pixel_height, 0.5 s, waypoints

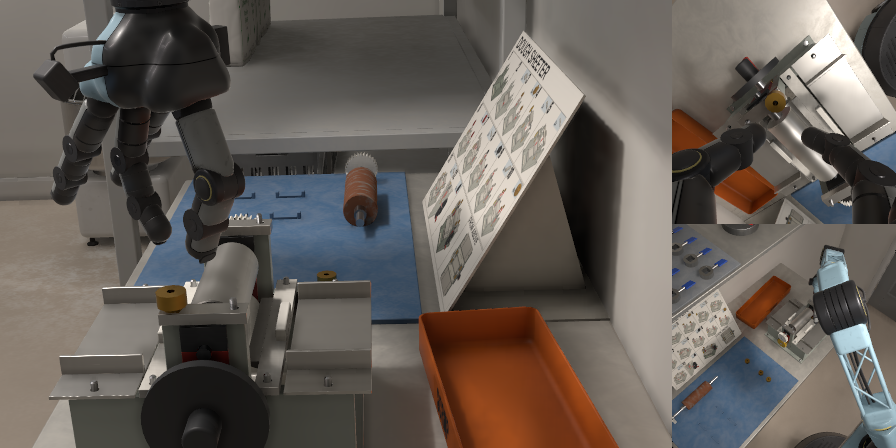R -140 269 738, 1 100 1, -71 0 71, 34, tips 0 -30 176, 30 124 157, 0 28 178, -30 124 157. Camera 503, -1 35 94, 100 4 0

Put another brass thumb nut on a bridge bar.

R236167242499431500501t500500499i500500500m500501500r500499500
